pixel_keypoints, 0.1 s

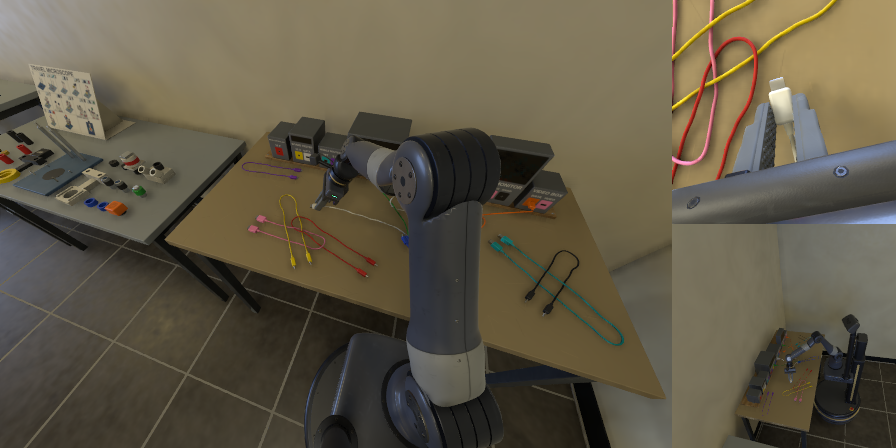R -56 -65 732, -49 53 69, 1 -79 61, 17. Base. Camera 592, 0 -61 -79

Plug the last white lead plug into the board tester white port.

R500428489482469497482463483 B500500500
